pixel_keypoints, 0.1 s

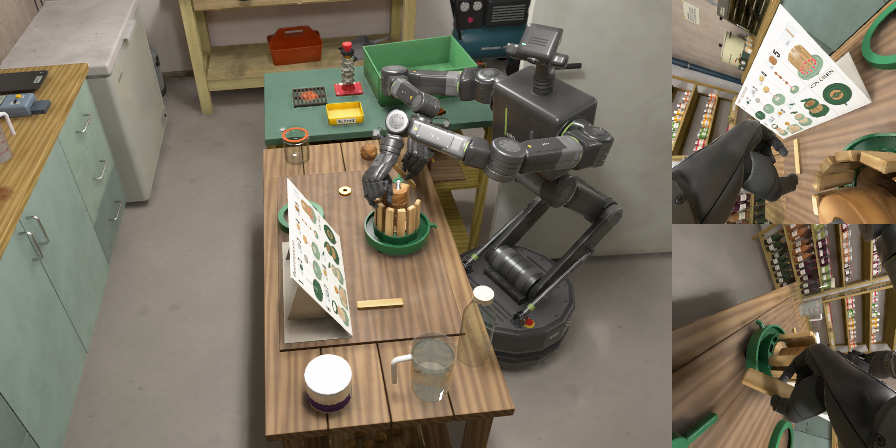R 222 -160 1901, -50 73 46, 24 63 -74, 10, tips 16 28 125, 15 63 125, 6 45 65, -10 42 58, -21 41 53. L 130 -63 1697, 27 91 30, 85 -37 38, 17, tips 15 -24 125, 15 -69 125, 7 -43 74, -10 -40 66, -21 -39 60. Base. Camera 1286, -4 -75 -66

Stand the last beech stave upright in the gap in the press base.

R599384490572424484574429488t500507498i501493498m500500500r500500500l500500500 L533426487547480496539487496t500500500i499501500m500500500r500499499l500499499 B500500500
